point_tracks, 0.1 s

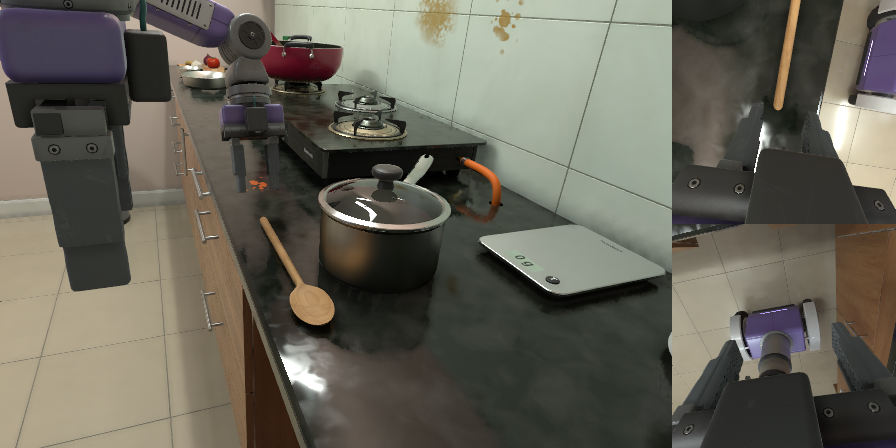R -145 0 287, -6 90 42, 36 42 -84, 94. L -126 -65 738, 8 99 8, -93 11 -35, 42. Camera 328, 6 -90 -42
0: (68.6, 14.3, 0.237)
1: (108.8, 191.2, 0.335)
2: (97.0, 269.0, 0.240)
10: (249.6, 107.7, 0.728)
11: (237.4, 184.4, 0.727)
12: (275.6, 181.6, 0.749)

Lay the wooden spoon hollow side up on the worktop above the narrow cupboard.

0: (68.7, 14.4, 0.237)
1: (108.9, 191.3, 0.335)
2: (97.1, 269.0, 0.240)
10: (249.6, 107.7, 0.728)
11: (237.4, 184.5, 0.727)
12: (275.6, 181.6, 0.749)
